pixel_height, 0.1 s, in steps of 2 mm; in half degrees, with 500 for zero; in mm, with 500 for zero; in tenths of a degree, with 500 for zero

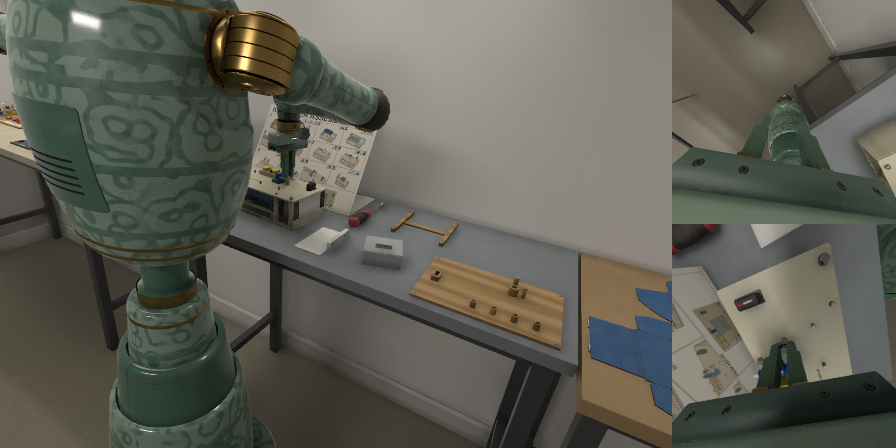R -115 348 1087, 0 100 1, -67 1 -75, 9. L -547 309 1149, 0 100 0, 99 0 12, 38. Base. Camera 1332, 3 42 91, 100 -7 0

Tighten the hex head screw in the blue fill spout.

R286172492500493500491 L144143512 B500500500
